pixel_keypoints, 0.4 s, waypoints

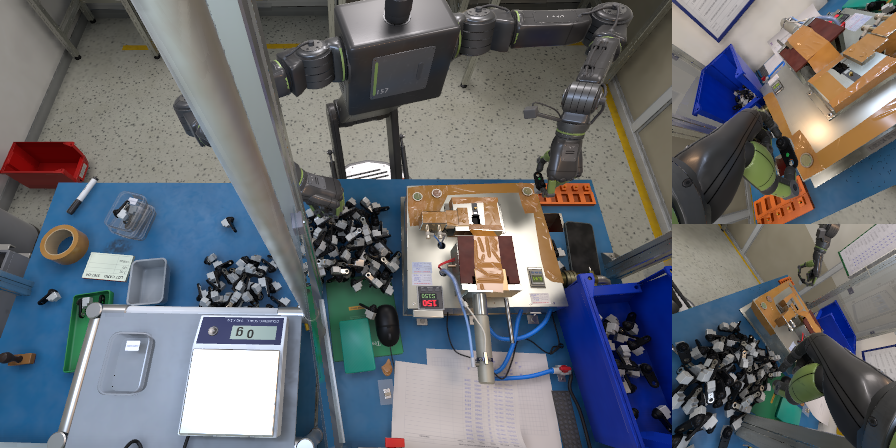R -20 -28 871, 7 59 80, 98 -17 4, 5, tips 15 32 124, 15 61 125, 6 44 74, -10 40 66, -22 39 60. L 528 -108 976, 4 37 93, 5 -93 37, 32, tips 16 -13 110, 17 -75 108, 6 -45 63, -10 -43 56, -21 -42 51. Base. Camera 1014, -3 -41 -91

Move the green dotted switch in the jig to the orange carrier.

R485426500484482500497479500t499500500i500500500m500500500r500500500l500500500 L746388541719418532722436537t500491499i501507498m500501501r500500500l500500500 B500500500
